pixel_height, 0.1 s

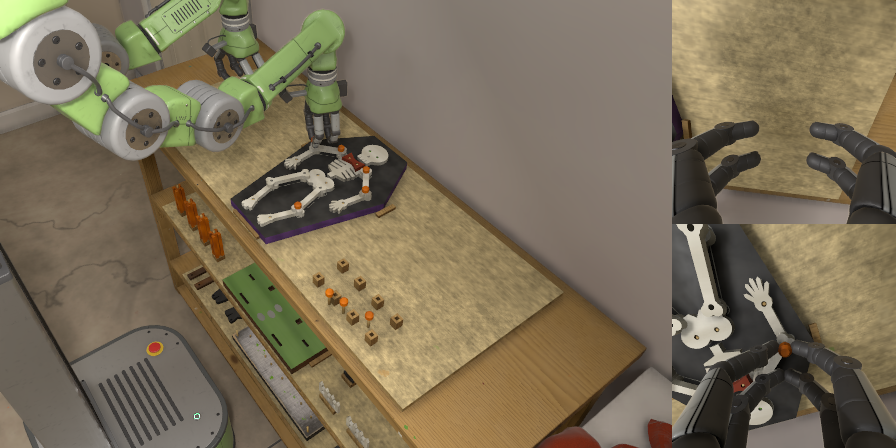R -16 826 1057, 0 100 -1, -30 1 95, 11, tips 19 -12 146, 18 15 146, -18 7 146, -18 -6 146. L -203 791 1207, 1 100 0, -70 0 71, 50, tips 18 33 132, 18 -33 132, -18 -33 132, -18 33 132. Base. Camera 893, 1 72 69, 100 -2 0

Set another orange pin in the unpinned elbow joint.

R321137065500500500502t500498500i500501500m500502500r500498500 L242084102500500500501t500500500i500500500m500500500r500500500 B500500500
